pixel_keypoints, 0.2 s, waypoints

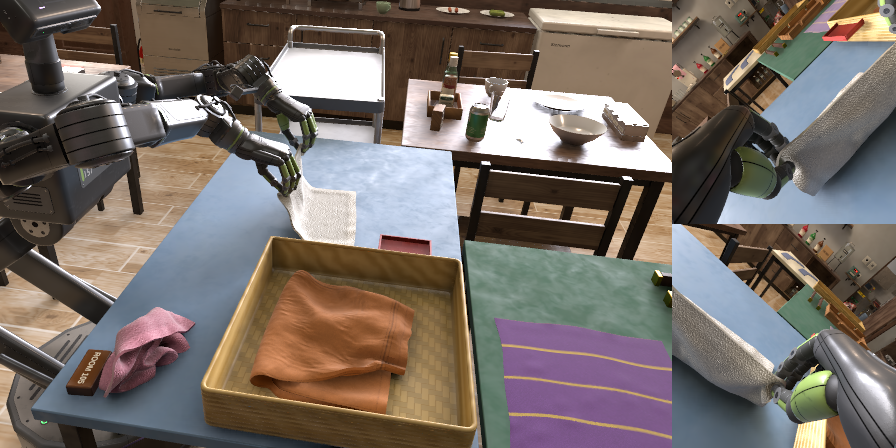R -115 -79 1152, 21 83 52, 98 -21 -7, 0, tips 17 43 122, 21 57 125, 4 58 125, -12 53 122, -28 55 109. L -90 -192 1343, 18 88 43, -90 -2 43, 0, tips 15 -43 122, 21 -58 125, 4 -57 124, -12 -54 122, -28 -57 109. Base. Camera 667, 5 -85 -52

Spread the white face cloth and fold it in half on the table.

R439370499448447499457444500t500509496i499492497m500497499r500500500 L458317499464386500471386500t502492497i499506498m500502499r500500500 B500500500
